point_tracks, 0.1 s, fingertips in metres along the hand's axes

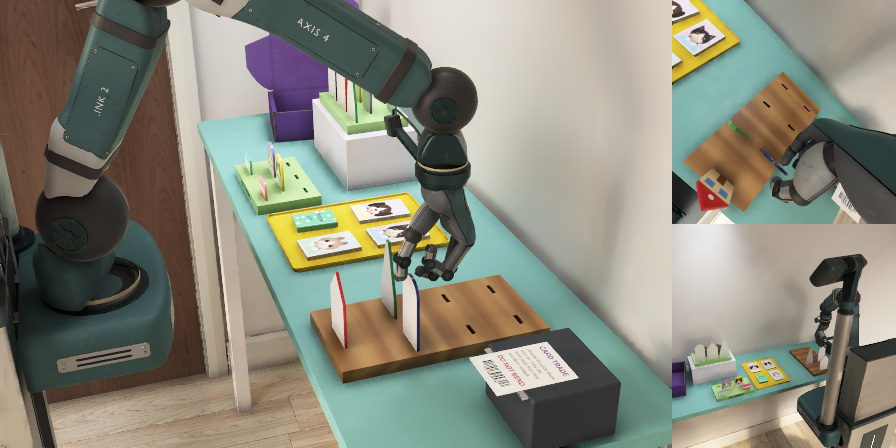R 94 66 1174, -55 81 21, 78 41 47, 3, tips 11 32 122, 18 57 108, 6 44 74. Base. Camera 714, -4 -89 -45
0: (465.1, 197.6, 1.149)
1: (402.9, 271.6, 1.169)
2: (416.8, 278.7, 1.180)
3 thumb: (0.011, 0.032, 0.122)
4 index: (0.018, 0.057, 0.108)
5 middle: (0.006, 0.044, 0.074)
base: (0.000, 0.000, 0.000)

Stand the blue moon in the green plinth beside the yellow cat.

0: (464.2, 208.4, 1.155)
1: (402.5, 281.9, 1.175)
2: (416.3, 288.8, 1.186)
